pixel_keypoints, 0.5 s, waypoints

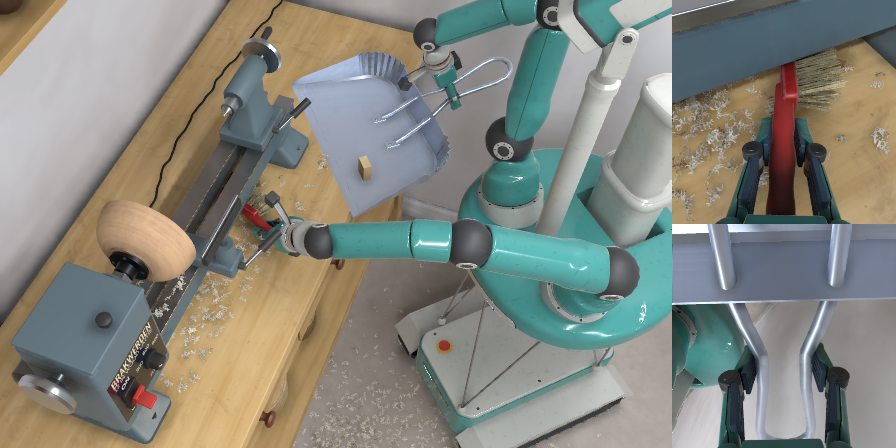R 280 -318 1889, 32 43 84, -37 -77 53, 53. L -162 11 1712, -57 -10 81, 72 -54 44, 21. Camera 1440, -1 -57 -82

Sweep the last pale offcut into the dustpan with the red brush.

R602263500617320501606294499 L456512501432498499425505504
